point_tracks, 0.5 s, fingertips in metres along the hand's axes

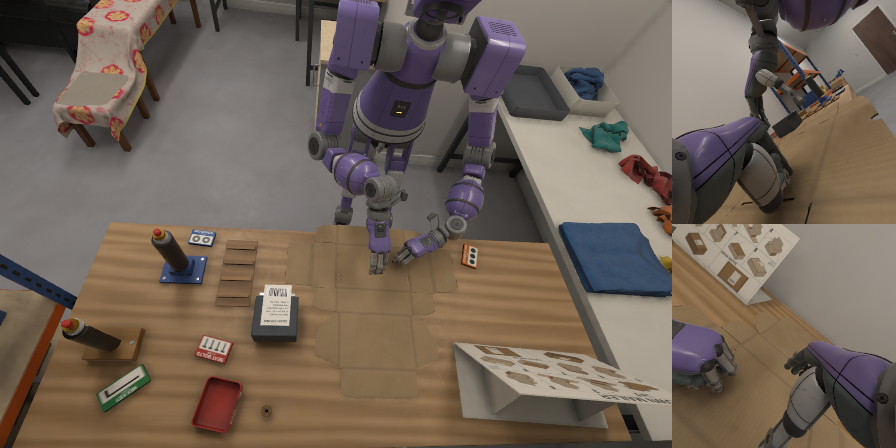R 125 92 970, -12 53 84, 12 85 -51, 96, tips 15 -12 123, 21 105 124, 4 106 126, -12 107 122. L 203 123 1051, -61 64 47, 63 2 78, 0, tips 21 -44 81, 18 -48 125, 6 -43 74, -10 -41 66. Base. Camera 937, 12 -53 -84
0: (384.8, 233.5, 0.869)
1: (371.7, 236.4, 1.000)
2: (378.5, 269.7, 0.940)
3 thumb: (0.015, -0.012, 0.123)
4 index: (0.021, 0.105, 0.124)
5 middle: (0.004, 0.106, 0.126)
6 ring: (-0.012, 0.107, 0.122)
10: (421.4, 237.7, 0.994)
11: (396.5, 259.2, 1.058)
12: (393.7, 259.6, 1.043)
13 thumb: (0.021, -0.044, 0.081)
14 index: (0.018, -0.048, 0.125)
15 middle: (0.006, -0.043, 0.074)
16 ring: (-0.010, -0.041, 0.066)
base: (0.000, 0.000, 0.000)

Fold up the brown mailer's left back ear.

0: (384.9, 233.6, 0.869)
1: (371.8, 236.4, 1.000)
2: (378.6, 269.8, 0.940)
5 middle: (0.004, 0.106, 0.125)
10: (422.6, 237.0, 1.001)
11: (397.9, 258.4, 1.066)
12: (395.1, 258.8, 1.051)
14 index: (0.017, -0.048, 0.124)
